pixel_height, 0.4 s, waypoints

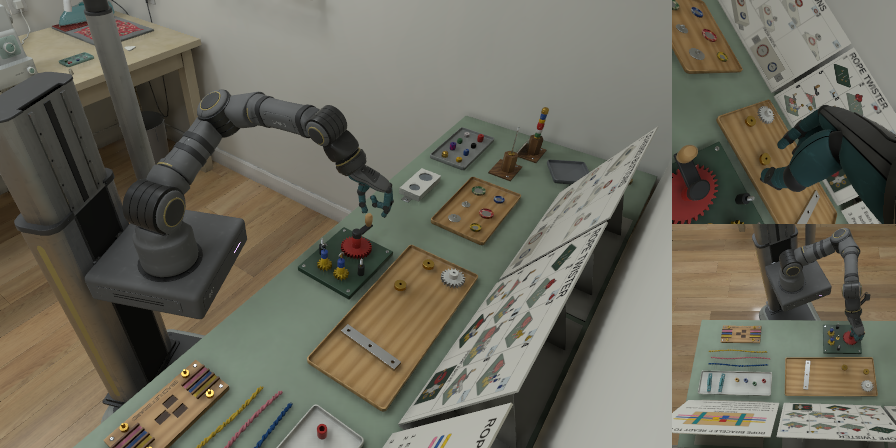R 85 661 826, -1 100 -3, 95 0 -32, 18, tips 12 18 105, 13 60 106, 5 36 62. Base. Camera 826, 0 65 76, 100 0 0

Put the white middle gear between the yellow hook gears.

R405214161479448502499t500500500i500500500m500500500 B500500500
